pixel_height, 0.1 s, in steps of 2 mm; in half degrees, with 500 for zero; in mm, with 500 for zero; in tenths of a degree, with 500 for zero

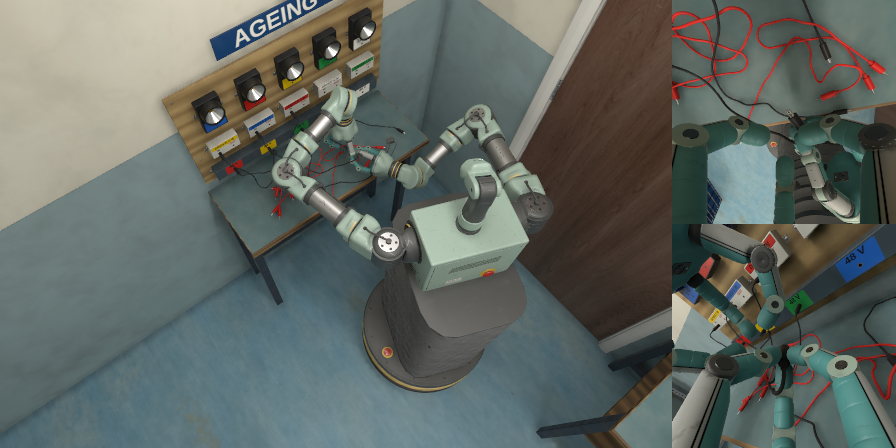R 13 1364 971, -89 1 46, 15 95 27, 7, tips 0 -12 146, 10 6 146, -10 6 147. L -17 1334 972, 0 100 0, 58 0 82, 30, tips 0 23 132, 19 -11 132, -21 -11 133. Base. Camera 2298, -3 89 45, 100 3 0

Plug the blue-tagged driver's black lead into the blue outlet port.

R352151467500502501493t500506497i492495496m508495496 L341156488500493500499t500500500i500500500m501500500 B500500500
